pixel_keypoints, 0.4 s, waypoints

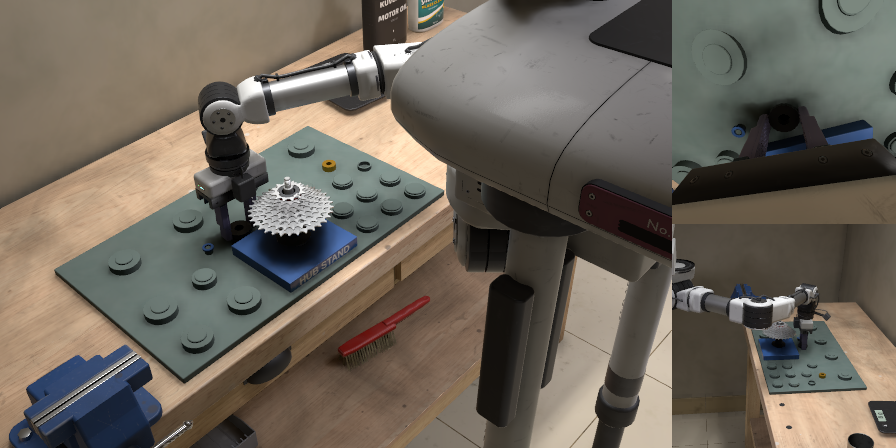R -163 3 1329, 5 79 61, 76 -43 50, 40. Base. Camera 840, -6 -79 -62

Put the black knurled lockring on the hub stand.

R393407497392505501412489494 B500500500
